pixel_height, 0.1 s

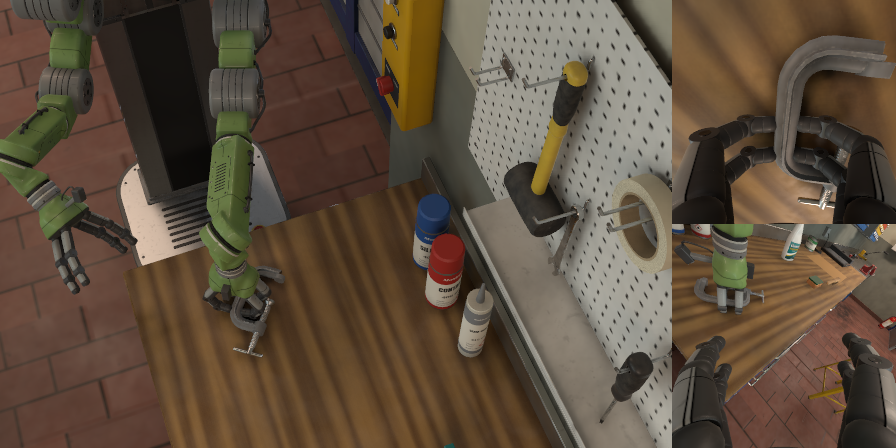R -474 1659 921, 63 51 -59, -42 -42 -80, 126, tips 18 -74 147, 18 74 147, -18 74 147, -18 -74 147. L -233 1820 909, -1 100 -5, 97 -1 -26, 15, tips 19 17 129, 18 -14 129, -18 -15 129, -18 17 130. Camera 1818, -2 86 52, 100 2 0

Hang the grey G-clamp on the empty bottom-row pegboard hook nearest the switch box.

R102262159 L238304000500500500485t499483489i500525482m500525483r500473483
